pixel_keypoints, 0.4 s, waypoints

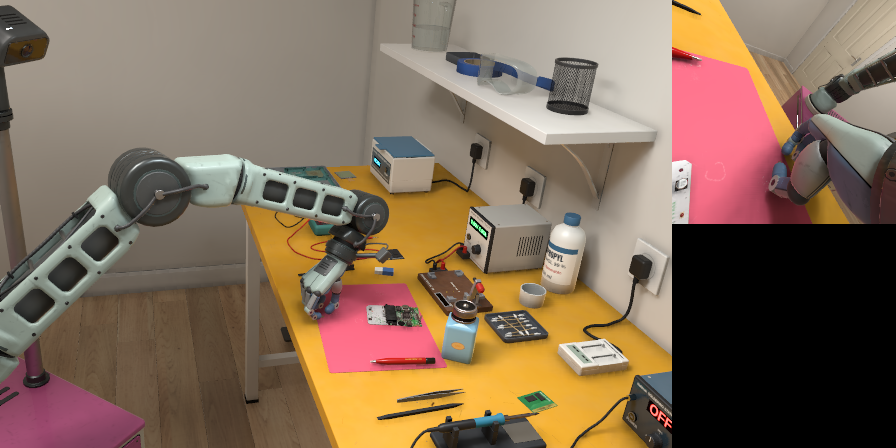R -26 179 1295, -6 91 41, -71 25 -65, 6, tips 14 26 90, 15 53 91, 6 36 62, -8 34 55, -18 33 50. Camera 702, 6 -91 -41

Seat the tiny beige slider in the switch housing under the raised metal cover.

R486548502487627501480632505t500500500i500500500m500500500r500499501l500500500
